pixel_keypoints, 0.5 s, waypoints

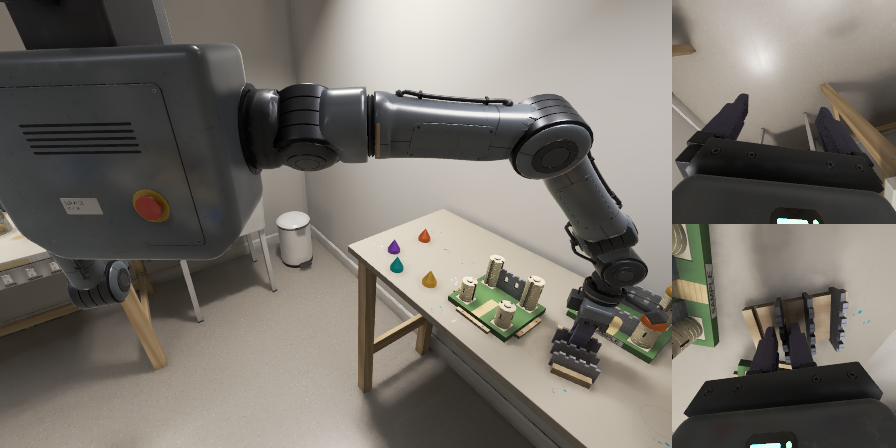R 553 257 721, 3 86 51, -57 43 -70, 20. L -597 115 1103, 3 86 51, -100 0 6, 94. Base. Camera 1515, -3 -86 -51

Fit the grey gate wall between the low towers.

R761605496741660487740668506 B500500500
